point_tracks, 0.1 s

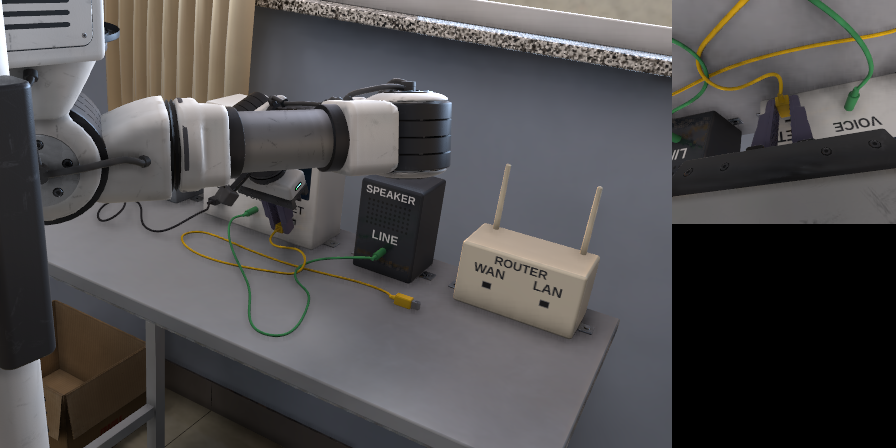R -93 -1 1203, 14 70 71, -86 -27 43, 15. Camera 531, 10 -92 -39
0: (266.3, 170.3, 1.118)
1: (289.1, 225.3, 1.195)
2: (272.4, 219.9, 1.210)

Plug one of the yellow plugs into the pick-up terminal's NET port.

0: (267.5, 169.7, 1.121)
1: (288.5, 224.1, 1.200)
2: (275.1, 219.7, 1.212)
